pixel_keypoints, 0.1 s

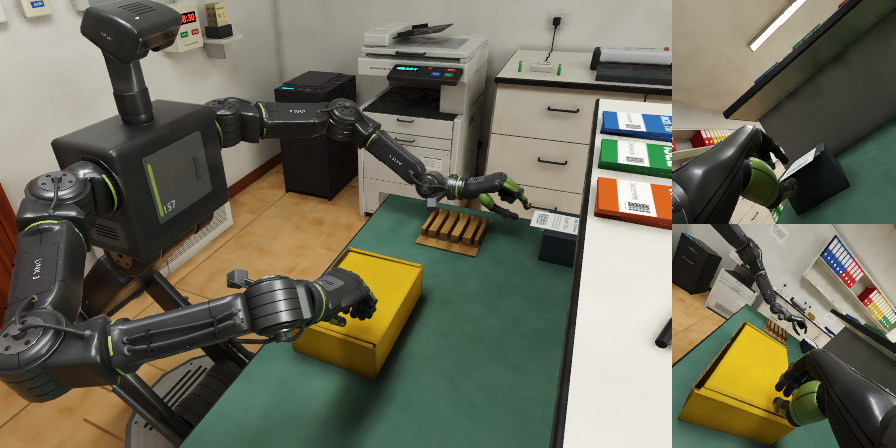R 14 152 791, 25 65 72, 55 -71 45, 6, tips 15 36 124, 21 57 125, 4 57 125, -12 58 122, -27 61 109. L 433 -33 1114, 77 63 -5, -45 60 66, 12, tips 15 -28 124, 15 -66 125, 6 -43 74, -10 -40 66, -21 -39 60. Base. Camera 1460, -5 -85 -52

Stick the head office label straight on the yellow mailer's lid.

R489572500504641501511626498t500500500i500500500m500500500r500501500l500500500 L648437496684489494691479498t500500500i500501500m500500499r500500500l500500500 B500500500
